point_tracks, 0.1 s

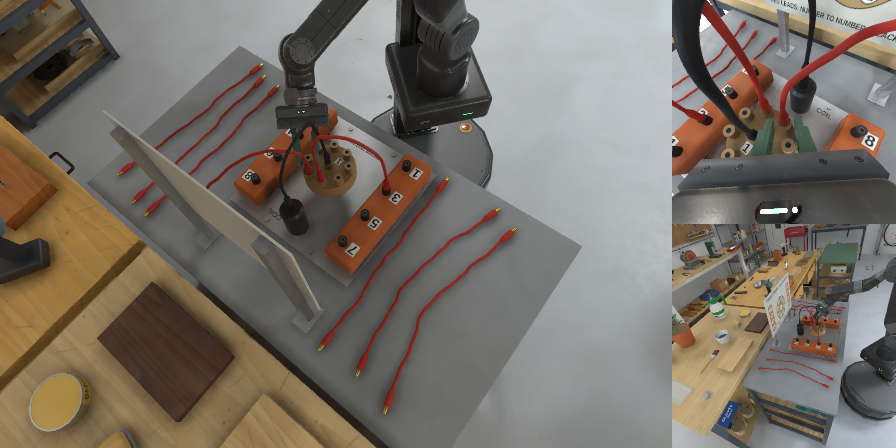R -63 -144 1004, 8 94 34, -100 5 9, 28. Base. Camera 981, -10 -42 -90
0: (301.2, 103.3, 0.963)
1: (317.2, 157.8, 1.002)
2: (296.1, 159.1, 1.006)
base: (0.000, 0.000, 0.000)

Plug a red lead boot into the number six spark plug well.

0: (297.6, 93.8, 0.963)
1: (316.0, 148.5, 0.999)
2: (291.6, 150.2, 1.008)
